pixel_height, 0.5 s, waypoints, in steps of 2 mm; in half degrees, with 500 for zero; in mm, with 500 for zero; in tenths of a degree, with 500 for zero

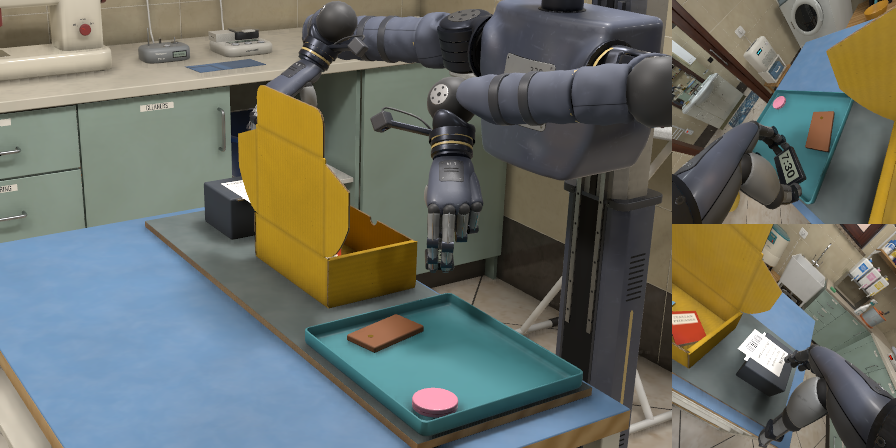R -77 524 1861, 0 100 0, -85 0 -52, 96, tips 15 -12 123, 21 106 124, 4 106 125, -13 107 122, -28 104 102. L 150 569 1422, 0 100 0, 6 0 100, 51, tips 15 -13 125, 24 -79 125, 6 -79 125, -10 -42 56, -22 -42 51. Base. Camera 1562, 0 35 94, 100 -1 0

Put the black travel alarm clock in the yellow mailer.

R290137519 L388220506500567500485t501488499i499506499m500506499r500500500l500500500 B500500500
